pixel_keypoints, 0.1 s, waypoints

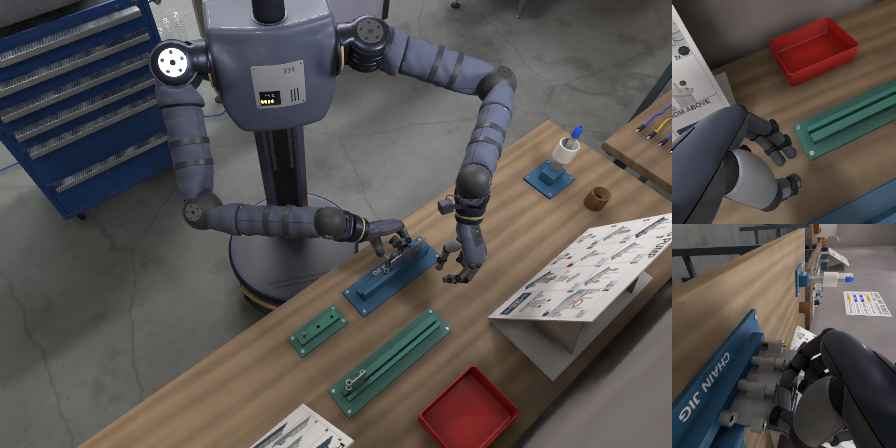R 162 77 1134, 58 76 30, 67 -65 36, 0, tips 18 37 106, 19 54 108, 7 44 68, -10 41 60, -21 40 55. L 250 109 1063, -44 58 68, -55 -78 30, 15, tips 15 -32 124, 23 -62 125, 6 -62 125, -10 -40 66, -22 -39 60. Camera 1051, 1 -57 -82

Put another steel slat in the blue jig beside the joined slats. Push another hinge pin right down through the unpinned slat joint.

R537490500561551500568539502t500495500i500506500m500500500r501499500l500500500 L617558458585594466593609466t500500500i500501500m500500500r500500500l501499499
